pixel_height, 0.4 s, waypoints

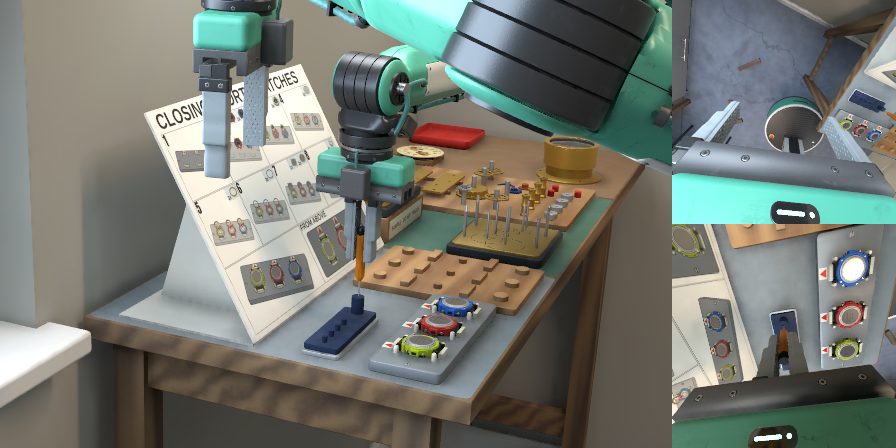R 50 447 1306, 0 100 0, 93 1 -38, 11. L -78 236 956, 0 100 0, 19 0 98, 110. Base. Camera 545, 1 30 95, 100 -4 0

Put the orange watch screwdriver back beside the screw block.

R360263079500500500489 L236146309 B500500500
